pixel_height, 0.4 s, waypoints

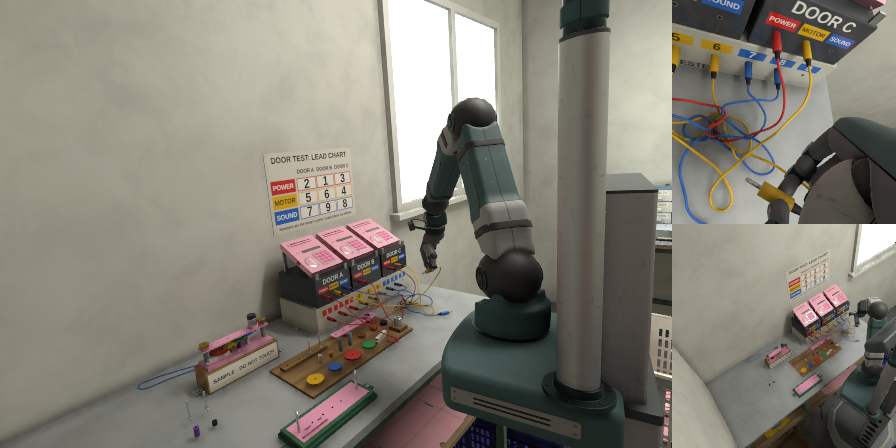R 275 396 1131, 2 92 -38, -5 38 92, 0, tips 19 36 106, 19 55 108, 7 45 63. Camera 527, -2 18 98, 99 10 0

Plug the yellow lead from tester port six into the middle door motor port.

R410274132507573527501t502520487i504482488m500500500
